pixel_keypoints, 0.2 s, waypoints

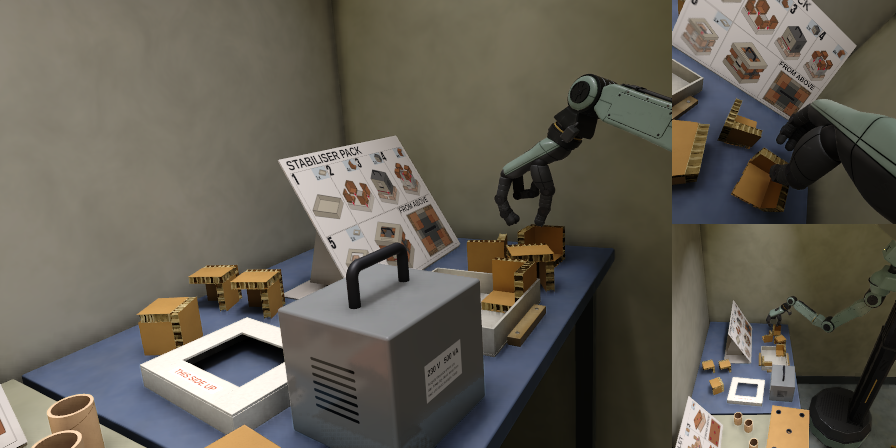R 391 -15 1075, 10 97 22, -75 -7 66, 36, tips 19 29 149, 31 85 150, 8 84 150, -13 49 79. Base. Camera 354, -10 -97 -22

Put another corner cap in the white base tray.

R686415504698502508677500500t500506500i500493500m500493500r500500500 B500500500
